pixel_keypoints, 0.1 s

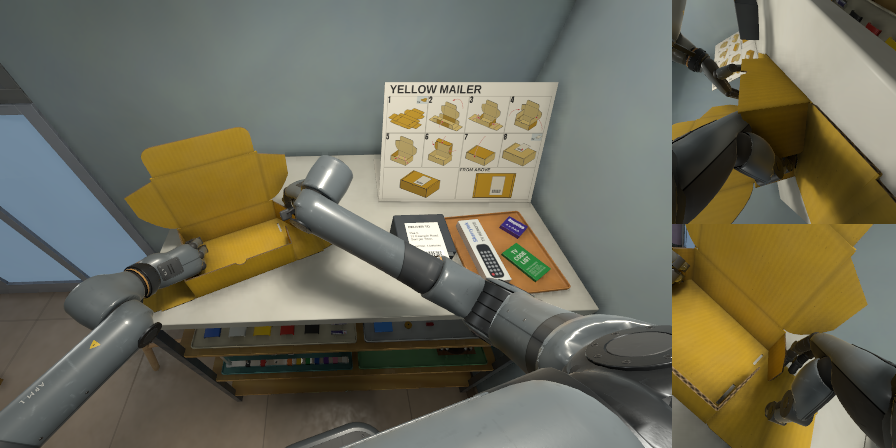R -85 -14 720, -1 64 77, -54 -65 53, 56, tips 17 11 123, 27 84 124, 6 83 124, -16 83 121. L -337 77 681, -32 -15 93, -90 34 -26, 0, tips 16 -40 123, 24 -54 125, 6 -53 124, -13 -55 120. Base. Head -17 50. Camera 592, 0 -64 -77

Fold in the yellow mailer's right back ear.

R457439499469507500456481496t500500500i500499500m500500500r500500500 L347577520350554516359549516t505473487i499518492m500508496r500500500 B500500500 E500500
